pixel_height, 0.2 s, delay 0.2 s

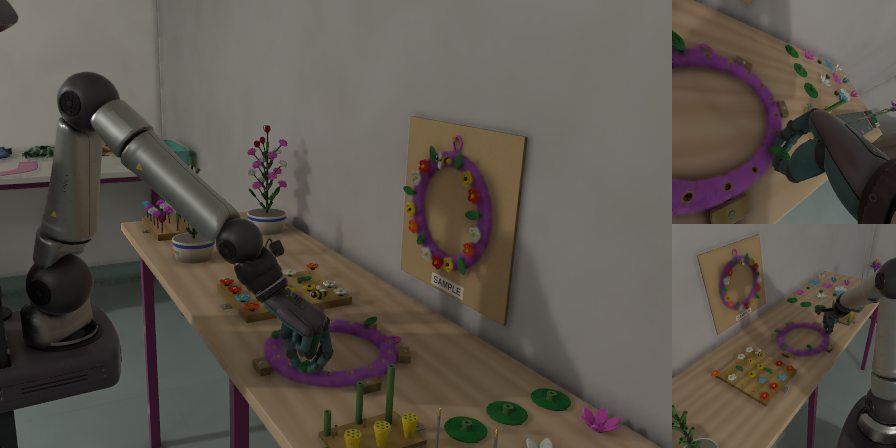R -35 514 974, 0 100 0, 97 0 -26, 13, tips 15 31 124, 24 59 125, 6 60 125, -11 42 56, -22 42 51. Base. Camera 557, 1 26 96, 100 -3 0

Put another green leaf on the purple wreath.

R304363041500500500515t500492500i500511500m500509500r500500503l500498504 B500500500
